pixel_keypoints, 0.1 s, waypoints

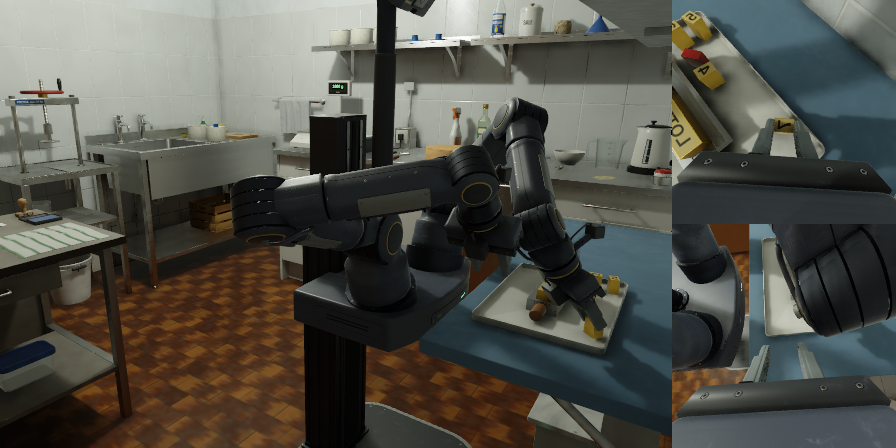R 272 73 868, 35 64 69, 81 17 -56, 39. L 474 175 917, 58 75 31, 16 27 -95, 27. Base. Camera 456, 0 -96 -27

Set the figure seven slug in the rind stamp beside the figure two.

R643495501637555500670566500 L725560498758634512751627484 B500500500
